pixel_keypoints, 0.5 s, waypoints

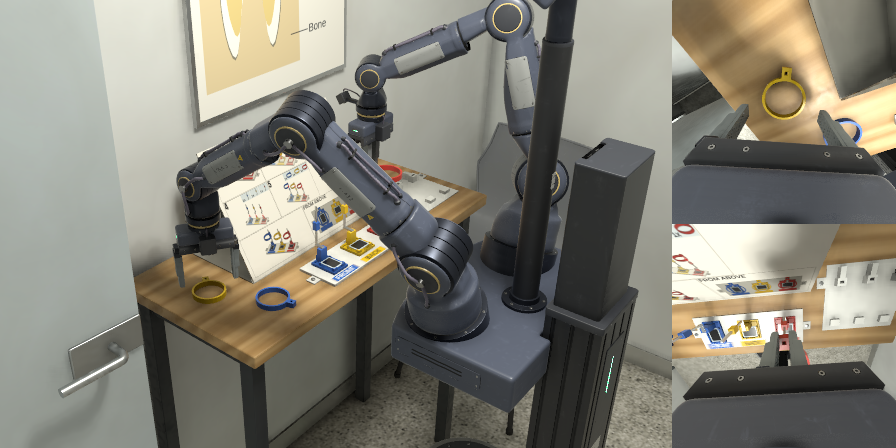R 79 -134 1935, 0 87 50, 63 -39 67, 13. L -265 108 1741, 0 87 50, 95 -15 26, 100. Base. Camera 1868, 0 -87 -50

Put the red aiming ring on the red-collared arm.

R535344502531417504536413500 L368501500 B500500500
